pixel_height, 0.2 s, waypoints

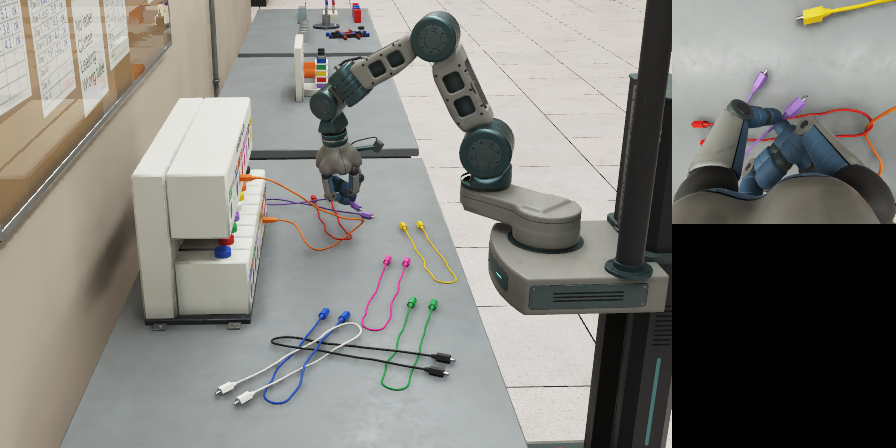R 16 729 1981, 14 98 13, -68 19 -71, 0, tips 0 -18 155, -23 0 94, 0 -3 147, 14 0 122. Base. Camera 789, 0 37 93, 100 1 0

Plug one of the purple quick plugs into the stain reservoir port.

R346202059500503501500t500509495i499500504m500499500r506500489
